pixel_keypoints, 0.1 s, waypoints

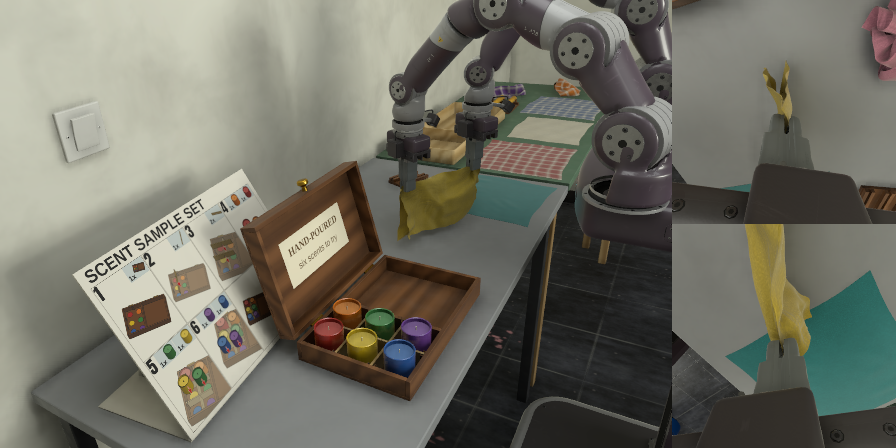R 337 -147 1360, 5 90 44, -55 -35 76, 2. L 164 -89 1262, 5 89 46, -55 -36 76, 2. Base. Camera 650, -6 -89 -45

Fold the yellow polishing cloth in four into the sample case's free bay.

R640333498641407495632402500 L567357511564430509568434512 B500500500
